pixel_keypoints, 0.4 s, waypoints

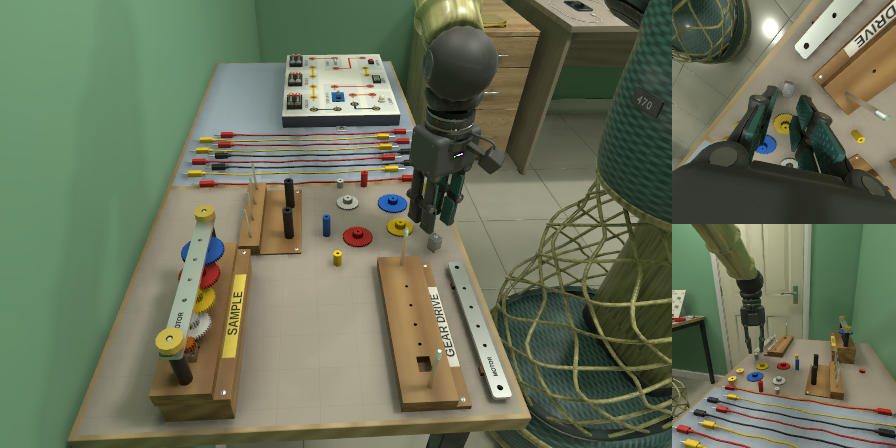R 149 -19 694, -1 76 65, -86 32 -39, 27. Camera 499, 1 -76 -65

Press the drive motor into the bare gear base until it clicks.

R606388507605479506582495505
